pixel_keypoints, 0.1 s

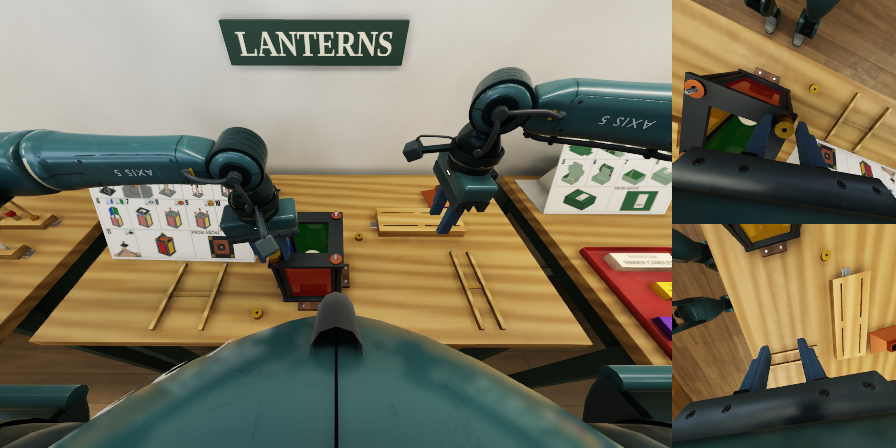R 199 -11 429, 0 66 75, 0 -75 66, 38. L -119 58 434, 0 66 75, -99 12 -11, 34. Base. Head 0 49. Camera 566, 0 -66 -75

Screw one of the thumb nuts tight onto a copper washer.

R630410500 L422478500425554482450532518 B500500500
